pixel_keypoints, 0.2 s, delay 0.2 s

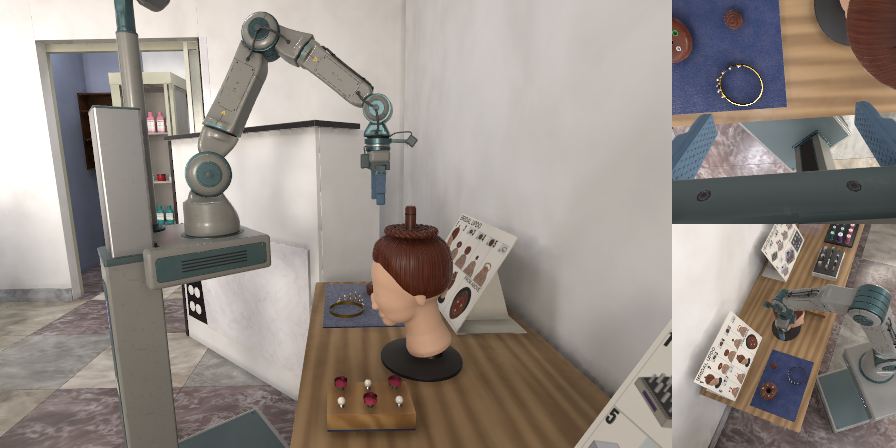R 111 -70 993, 2 98 18, 1 18 -98, 110. Camera 1183, -2 -98 -18

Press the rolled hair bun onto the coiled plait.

R543429590540485584546497595
